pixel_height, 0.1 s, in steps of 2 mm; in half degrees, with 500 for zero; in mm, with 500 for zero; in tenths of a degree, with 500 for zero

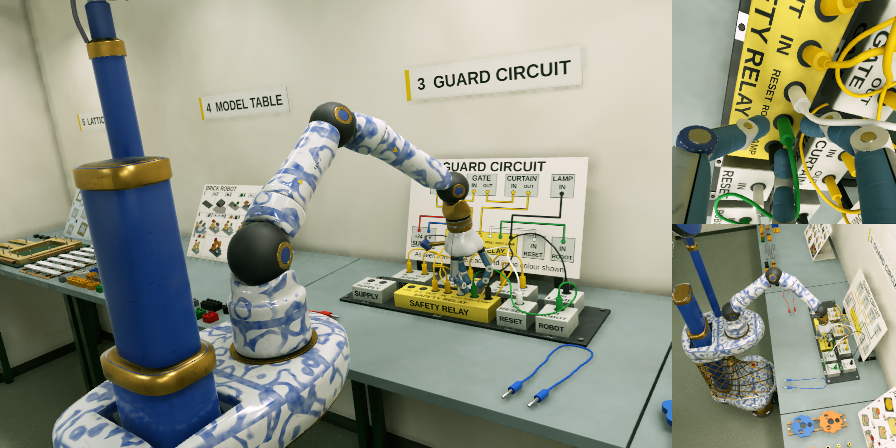R 273 499 1283, 13 99 10, 76 -17 62, 29, tips 0 -22 146, 21 12 146, -18 10 145. Base. Camera 1322, -3 24 97, 99 12 0

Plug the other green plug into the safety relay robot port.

R469278418500499500509t500500500i504502500m493504501 B500500500
